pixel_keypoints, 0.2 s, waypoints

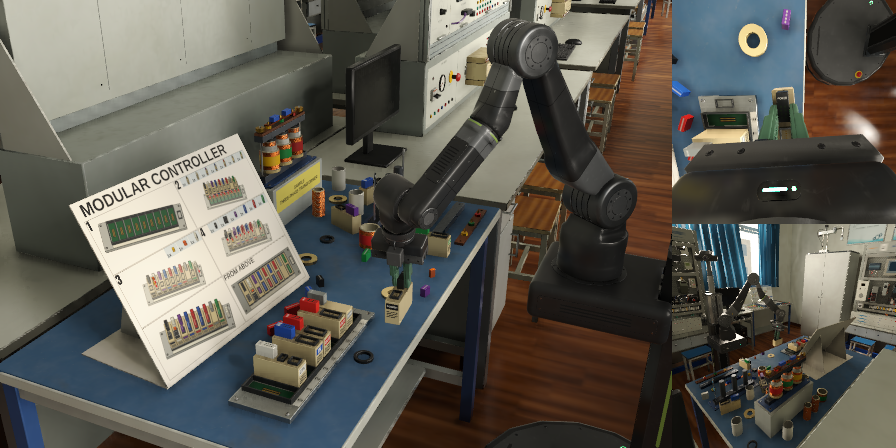R 143 122 1597, 10 79 60, 93 14 -33, 15. Base. Camera 886, -1 -91 -41

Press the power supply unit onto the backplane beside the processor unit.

R559482478555548477565550481 B500500500
